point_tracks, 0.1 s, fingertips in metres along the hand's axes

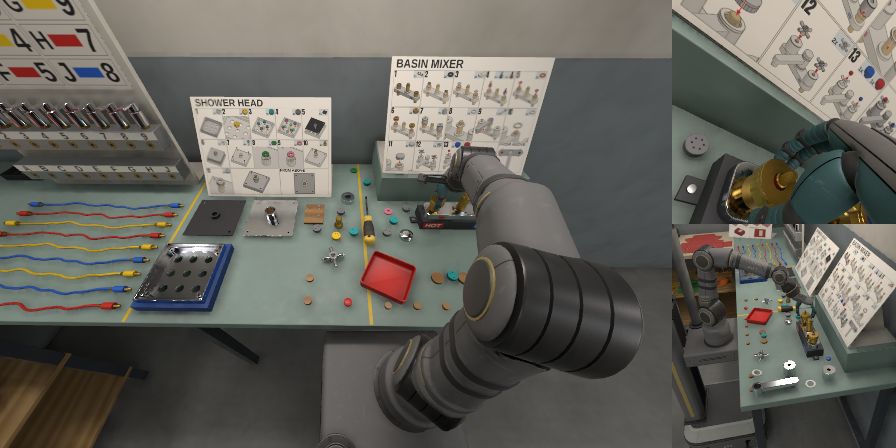R 289 -67 633, -1 66 75, 41 -69 60, 44, tips 13 11 105, 20 67 106, 5 67 106. Base. Head 0 50. Camera 1332, 0 -64 -77
0: (454.4, 163.0, 0.543)
1: (435.5, 206.7, 0.614)
2: (438.5, 192.6, 0.653)
3 thumb: (0.013, 0.011, 0.105)
4 index: (0.020, 0.067, 0.106)
5 middle: (0.005, 0.067, 0.106)
base: (0.000, 0.000, 0.000)
head: (-0.001, 0.873)

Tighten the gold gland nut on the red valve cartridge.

0: (455.2, 162.4, 0.541)
1: (442.0, 206.6, 0.613)
2: (433.8, 191.0, 0.653)
3 thumb: (0.013, 0.012, 0.105)
5 middle: (0.005, 0.068, 0.106)
